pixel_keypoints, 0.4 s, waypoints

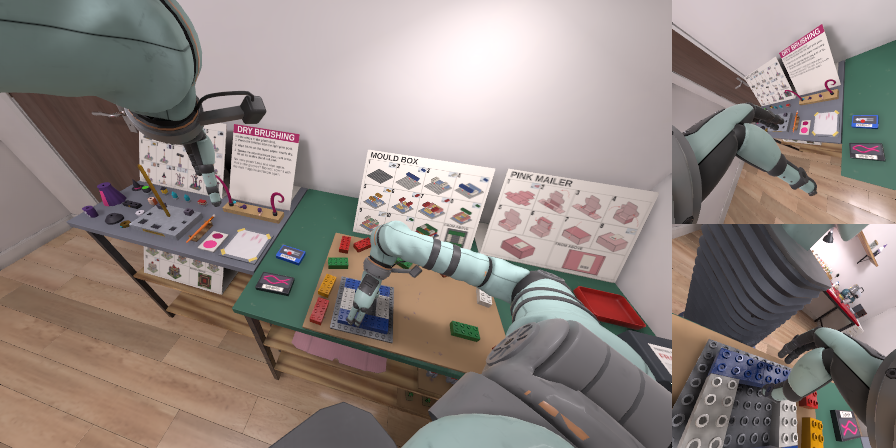R 65 220 555, -5 75 66, -61 50 -61, 43, tips 13 11 105, 18 67 105, 4 67 105. L -196 -64 348, -6 74 67, 52 60 -61, 81, tips 13 10 103, 18 -89 104, 3 -90 105. Base. Camera 595, 5 -74 -67

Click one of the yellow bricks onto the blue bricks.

R516567557523602535498615565t500500500i500500500m500500500 L341309499 B500500500
